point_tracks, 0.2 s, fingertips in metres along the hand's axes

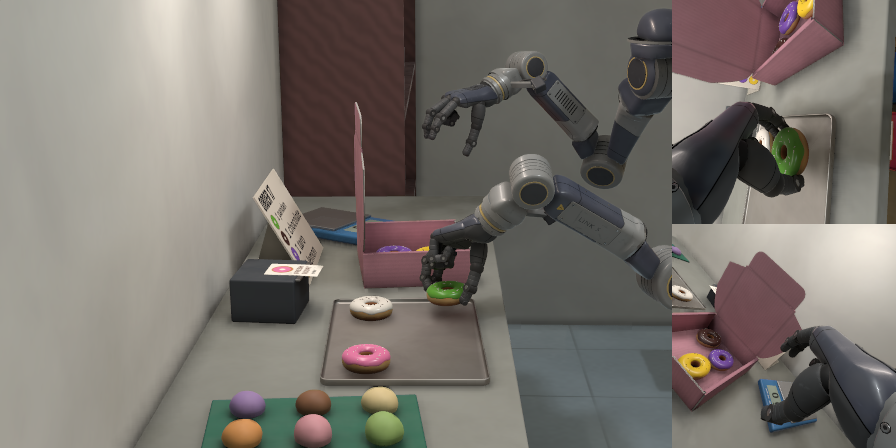R 228 -166 2169, -39 92 4, -81 -32 -49, 80, tips 15 -1 124, 24 94 126, 6 94 125, -10 40 66, -21 39 59. L 186 109 1781, -29 96 5, 61 22 -76, 61, tips 15 -9 124, 24 -85 126, 6 -85 126, -10 -40 59, -21 -40 54. Base. Camera 618, -2 -97 -26
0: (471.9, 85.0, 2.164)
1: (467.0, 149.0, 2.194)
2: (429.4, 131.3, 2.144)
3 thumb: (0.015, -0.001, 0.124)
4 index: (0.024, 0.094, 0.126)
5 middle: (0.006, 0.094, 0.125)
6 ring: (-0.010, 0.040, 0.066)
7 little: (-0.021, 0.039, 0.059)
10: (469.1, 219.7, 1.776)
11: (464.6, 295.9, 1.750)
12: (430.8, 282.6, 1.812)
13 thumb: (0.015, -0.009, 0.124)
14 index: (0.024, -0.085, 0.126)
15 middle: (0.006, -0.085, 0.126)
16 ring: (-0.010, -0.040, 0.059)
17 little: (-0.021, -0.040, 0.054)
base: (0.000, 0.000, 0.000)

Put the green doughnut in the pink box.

0: (471.9, 84.9, 2.164)
1: (467.1, 149.0, 2.194)
2: (429.4, 131.2, 2.145)
5 middle: (0.007, 0.095, 0.125)
10: (469.1, 201.5, 1.769)
11: (461.3, 276.4, 1.749)
12: (433.8, 266.1, 1.799)
13 thumb: (0.015, -0.015, 0.124)
14 index: (0.023, -0.083, 0.126)
15 middle: (0.006, -0.081, 0.125)
16 ring: (-0.010, -0.041, 0.058)
17 little: (-0.021, -0.041, 0.053)
